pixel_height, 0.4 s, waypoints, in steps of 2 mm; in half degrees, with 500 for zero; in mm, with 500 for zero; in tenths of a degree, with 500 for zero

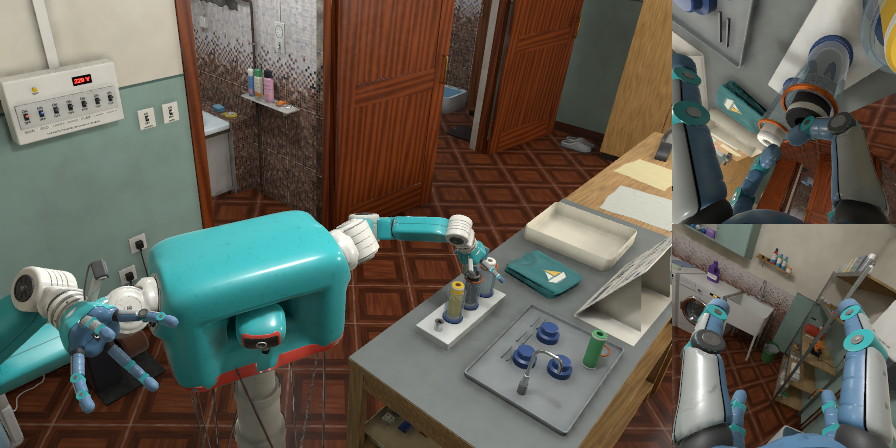R -266 549 538, 79 7 -61, -59 33 -73, 126, tips 0 -73 123, 72 0 123, 0 72 123, -72 0 123. L 469 1002 1404, 47 82 32, -67 57 -47, 14, tips 0 14 109, 94 0 110, 0 -14 111, -93 0 112. Base. Camera 1996, 1 52 85, 100 -2 0

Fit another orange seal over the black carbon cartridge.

R130360723m500500500 L479260507500500499505t500505504i502500499m500499500r496500497 B500500500
